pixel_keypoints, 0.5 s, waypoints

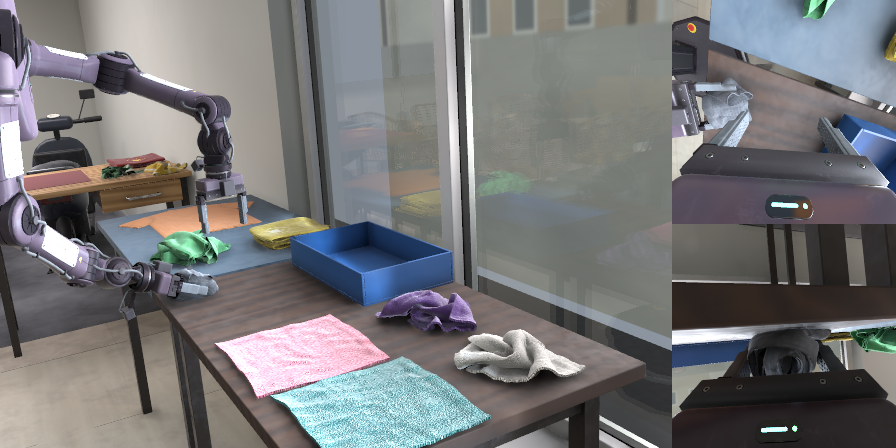R -345 151 1630, 72 21 67, -65 -14 74, 76. L -280 -1 1698, 8 97 25, 75 -22 62, 100. Base. Camera 544, -8 -97 -25

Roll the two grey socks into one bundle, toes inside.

R313581500366597503349587497 L383428500 B500500500
